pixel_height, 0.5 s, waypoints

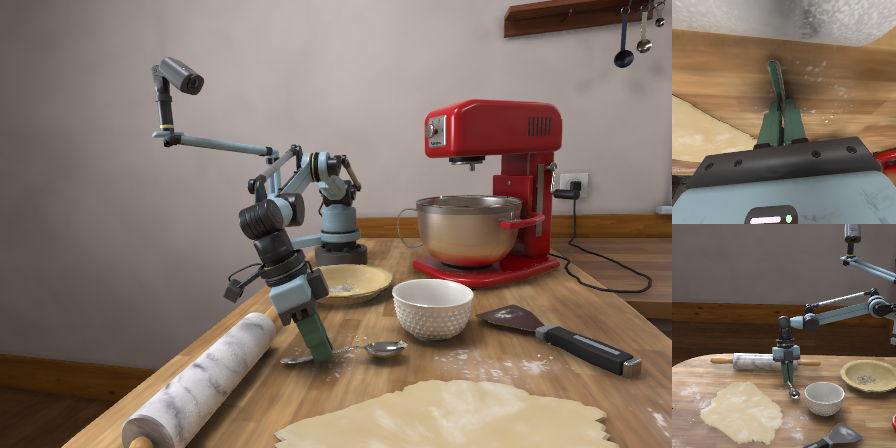R -35 274 513, 34 94 1, -4 0 100, 9. Camera 299, -1 16 99, 100 5 0

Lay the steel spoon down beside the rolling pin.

R320352018500500500517
